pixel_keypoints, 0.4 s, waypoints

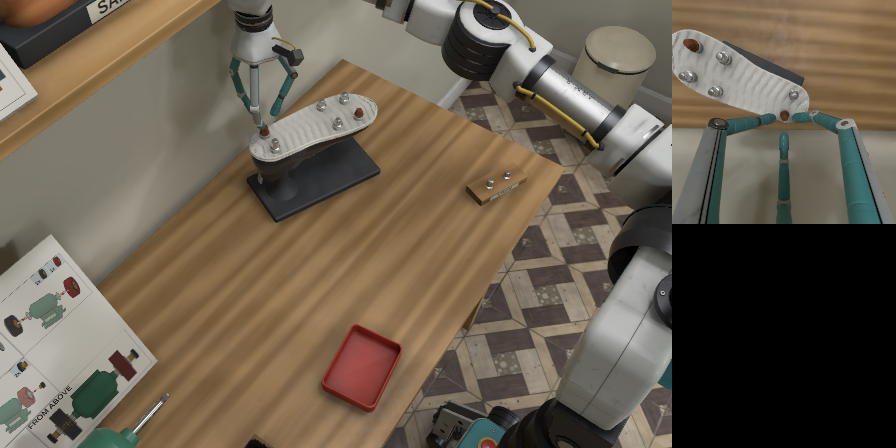R -135 -202 1191, -3 59 81, -90 34 -27, 29, tips 0 -21 200, 18 10 200, -18 11 200. Base. Camera 1071, 3 -58 -81

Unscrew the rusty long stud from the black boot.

R424283524439351522417361524t500503500i498499500m502499500
